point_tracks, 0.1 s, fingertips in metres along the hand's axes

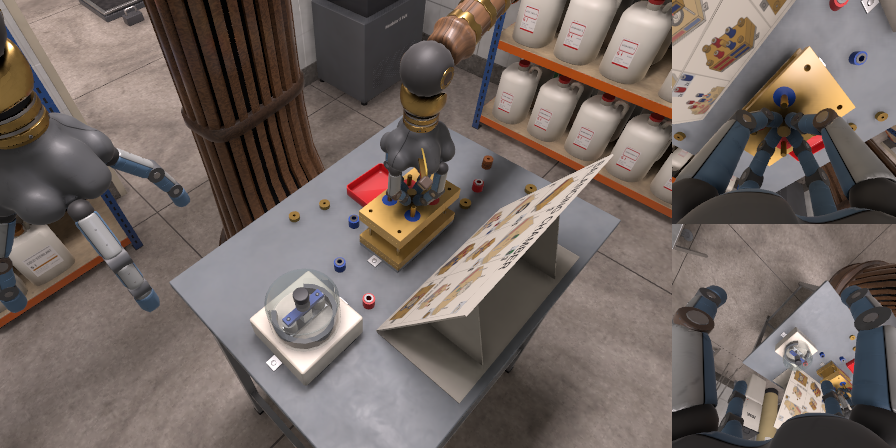R -288 24 569, 5 63 78, 72 -56 41, 195, tips 0 -110 179, 109 0 179, 0 109 179, -109 0 179. L 152 -61 924, 5 62 78, -71 57 -41, 13, tips 0 16 178, 16 0 178, 0 -17 178, -17 0 178. Base. Camera 816, -5 -63 -78
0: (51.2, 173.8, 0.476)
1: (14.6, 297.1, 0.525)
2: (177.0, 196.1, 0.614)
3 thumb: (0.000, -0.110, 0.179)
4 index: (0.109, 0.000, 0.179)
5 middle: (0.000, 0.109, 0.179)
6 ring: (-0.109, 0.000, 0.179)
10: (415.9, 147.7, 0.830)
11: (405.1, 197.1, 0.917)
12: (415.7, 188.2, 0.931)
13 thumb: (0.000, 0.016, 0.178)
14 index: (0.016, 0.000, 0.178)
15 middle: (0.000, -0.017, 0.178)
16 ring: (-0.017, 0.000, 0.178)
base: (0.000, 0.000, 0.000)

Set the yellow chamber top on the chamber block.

0: (51.2, 173.5, 0.476)
1: (14.7, 296.9, 0.525)
2: (177.0, 195.9, 0.614)
10: (414.8, 149.0, 0.834)
11: (407.0, 196.5, 0.923)
12: (413.3, 191.1, 0.931)
13 thumb: (0.000, -0.008, 0.163)
14 index: (-0.018, 0.000, 0.154)
15 middle: (0.001, 0.017, 0.154)
16 ring: (0.016, 0.000, 0.155)
